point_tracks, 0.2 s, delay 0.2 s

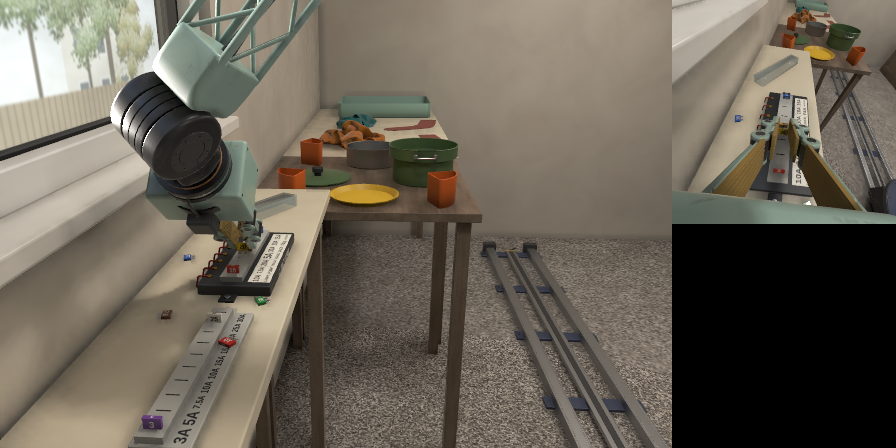R -153 18 904, 7 36 93, 100 2 -8, 18. Camera 376, -1 -94 -33
0: (220.7, 205.2, 0.792)
1: (228.6, 233.6, 0.905)
2: (251.8, 234.1, 0.902)

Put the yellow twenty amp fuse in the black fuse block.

0: (221.0, 209.1, 0.794)
1: (230.7, 237.1, 0.907)
2: (250.3, 237.5, 0.904)
